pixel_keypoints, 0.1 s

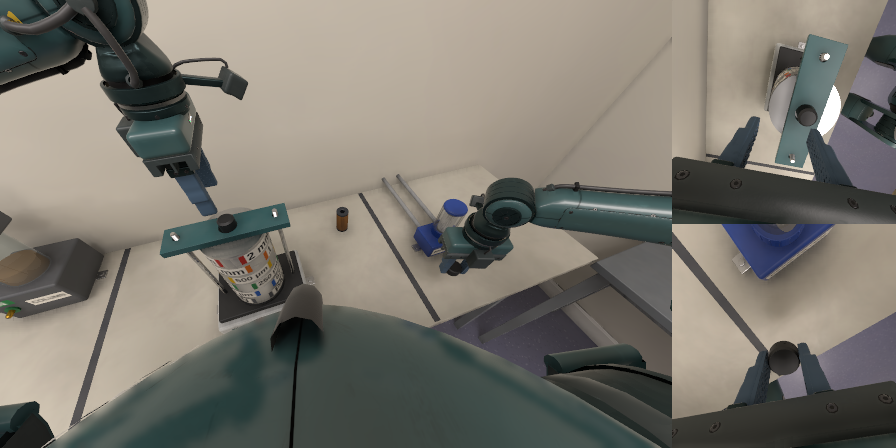R 268 99 510, 0 63 77, 100 3 -2, 33. L -194 -48 337, 0 65 76, 33 72 -62, 57. Base. Head -7 50. Camera 552, 0 -64 -76

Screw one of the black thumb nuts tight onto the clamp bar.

R627502443598554451606553457 L311327594356465575359422565 B500500500 E500500
